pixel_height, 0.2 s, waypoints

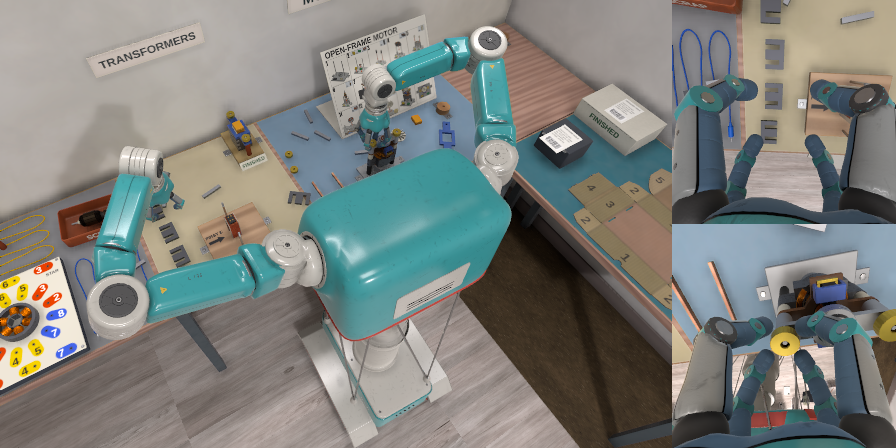R 115 976 911, 0 100 0, 91 0 -41, 30, tips 0 -22 123, 22 0 123, 0 22 123, -22 0 123. L -417 898 638, -18 95 26, 23 -22 95, 60, tips 0 37 123, 37 0 123, 0 -37 123, -37 0 123. Base. Camera 1128, 1 84 54, 100 -1 0

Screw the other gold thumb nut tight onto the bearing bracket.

R371141152500390501499t500500500i501500500m500499500r500500500 L159201230500499500499t500501501i500500500m500500500r500500500 B500500500
